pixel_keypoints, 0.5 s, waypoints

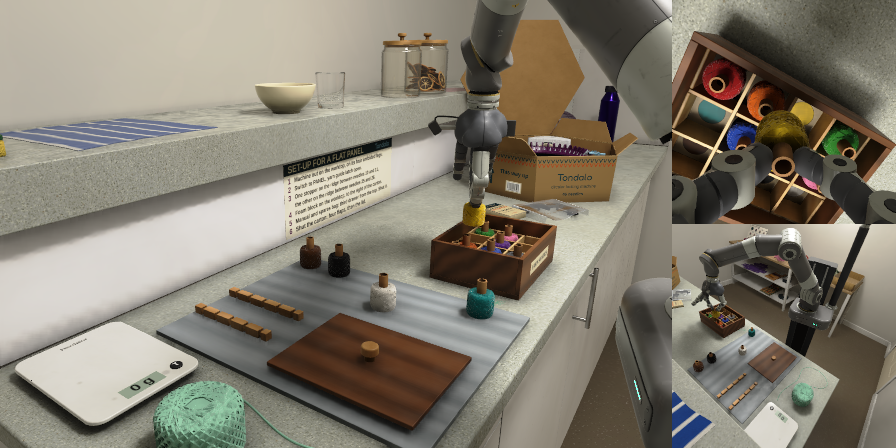R 289 -64 1074, 2 93 37, 16 -37 92, 12, tips 0 -20 176, 30 116 165, 0 16 178, -30 109 169. Base. Camera 442, -1 -95 -31

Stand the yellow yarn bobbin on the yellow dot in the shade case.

R646365525641450531641446520t500505498i500501500m500493498r500500500 B500500500
